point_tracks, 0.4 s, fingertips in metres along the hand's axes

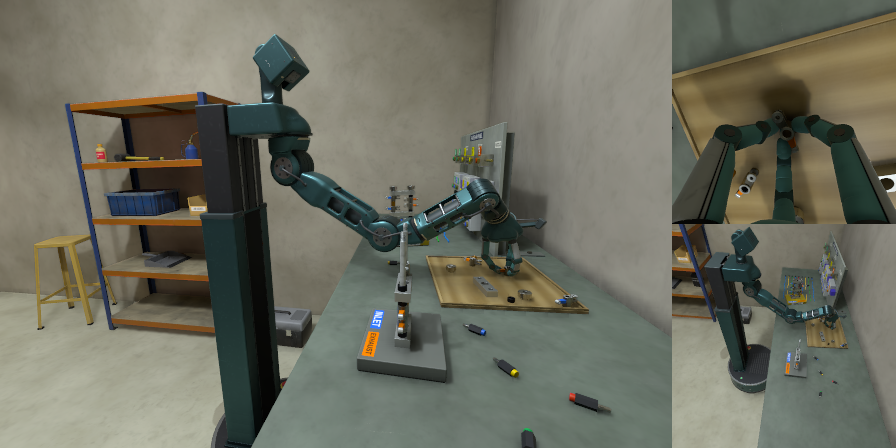R 470 122 879, 24 94 25, -76 34 -55, 18, tips 0 -16 152, 17 10 153, -14 8 152. Base. Camera 342, -3 -98 -20
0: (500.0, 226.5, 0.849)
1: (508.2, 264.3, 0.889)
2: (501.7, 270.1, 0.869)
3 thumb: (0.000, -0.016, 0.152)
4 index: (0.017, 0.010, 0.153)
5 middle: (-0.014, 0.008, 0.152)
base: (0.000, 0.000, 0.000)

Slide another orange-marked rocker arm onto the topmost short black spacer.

0: (493.9, 227.3, 0.843)
1: (499.3, 266.0, 0.883)
2: (496.3, 269.7, 0.869)
3 thumb: (0.000, -0.014, 0.152)
4 index: (0.014, 0.008, 0.152)
5 middle: (-0.012, 0.007, 0.152)
